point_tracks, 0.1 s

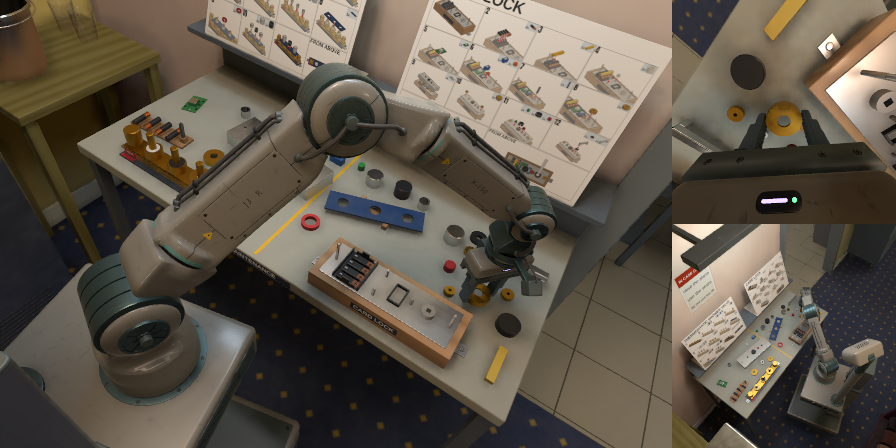R 274 131 866, -11 66 74, -95 14 -27, 49. Base. Camera 745, 11 -66 -75
0: (501.4, 253.2, 0.777)
1: (492.8, 287.9, 0.876)
2: (461.7, 294.5, 0.857)
base: (0.000, 0.000, 0.000)

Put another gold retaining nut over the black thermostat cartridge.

0: (503.9, 229.1, 0.739)
1: (491.8, 267.8, 0.838)
2: (465.1, 275.1, 0.820)
